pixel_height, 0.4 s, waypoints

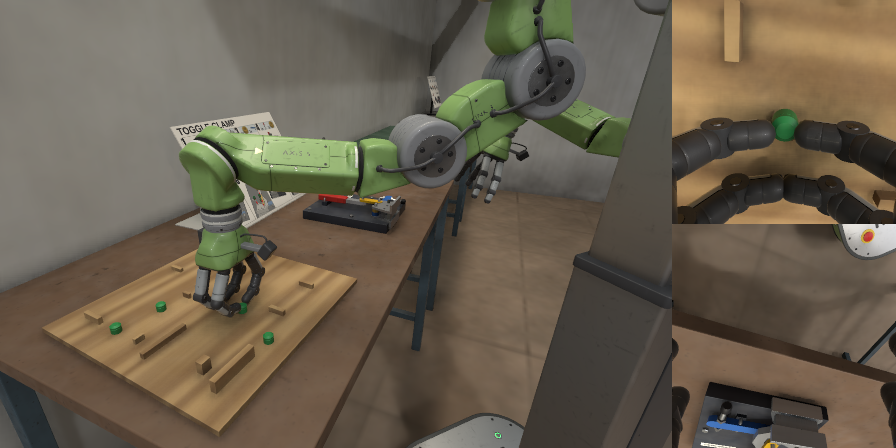R 370 279 929, -35 94 1, -2 0 -100, 126, tips 18 -74 147, 18 74 147, -18 74 147, -18 -74 147. L -171 369 511, 0 100 0, -41 0 -91, 10, tips 19 13 130, 18 -13 130, -18 -6 131, -18 6 131. Base. Camera 391, 0 39 92, 100 -1 0

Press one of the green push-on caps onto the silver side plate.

R471186111 L231303026500500500490t500497498i500505498m500506497r500494497 B500500500
